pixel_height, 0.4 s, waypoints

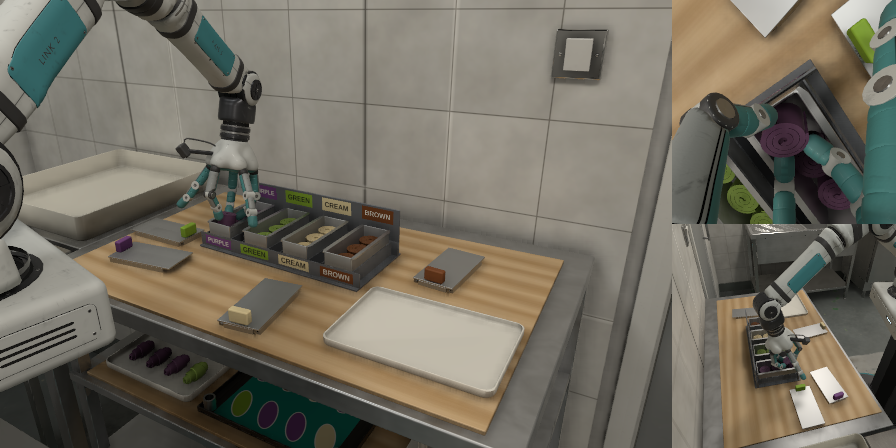R -231 411 1052, -15 96 -22, 51 27 81, 31, tips 0 -22 146, 98 -32 141, 14 20 145, -14 20 146, -94 -31 143. Base. Camera 492, -1 39 92, 100 2 0

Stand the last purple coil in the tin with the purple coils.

R226212081500500500502t500499500i501500499m500501500r500501500l500500500 B500500500
